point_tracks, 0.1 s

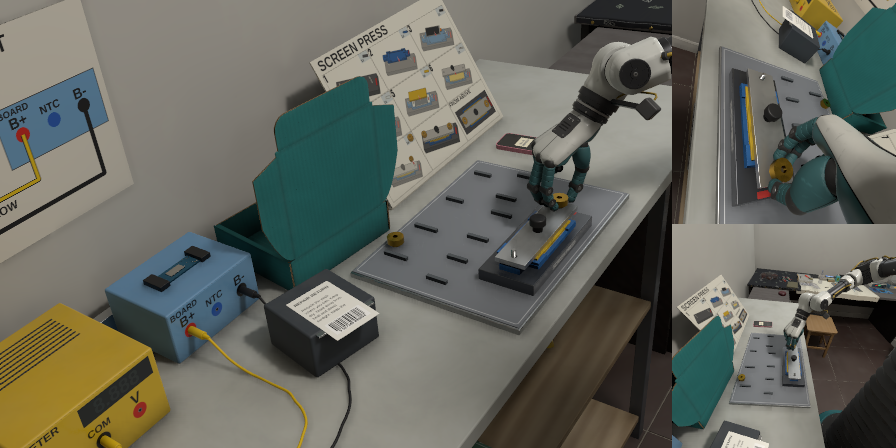R 366 -43 1315, 12 84 53, -94 27 -21, 21, tips 15 31 124, 24 66 125, 6 67 126, -9 41 58, -21 40 52. Base. Camera 771, -12 -84 -53
0: (562.5, 130.2, 1.251)
1: (571.5, 193.5, 1.319)
2: (549.3, 200.1, 1.310)
3: (0.015, 0.031, 0.124)
4: (0.024, 0.066, 0.125)
5: (0.006, 0.067, 0.126)
6: (-0.009, 0.041, 0.058)
7: (-0.021, 0.040, 0.052)
base: (0.000, 0.000, 0.000)

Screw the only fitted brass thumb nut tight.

0: (562.5, 129.5, 1.252)
1: (568.4, 195.1, 1.315)
2: (552.5, 197.2, 1.316)
3: (0.017, 0.043, 0.120)
4: (0.023, 0.058, 0.123)
5: (0.006, 0.059, 0.123)
6: (-0.010, 0.042, 0.056)
7: (-0.021, 0.041, 0.051)
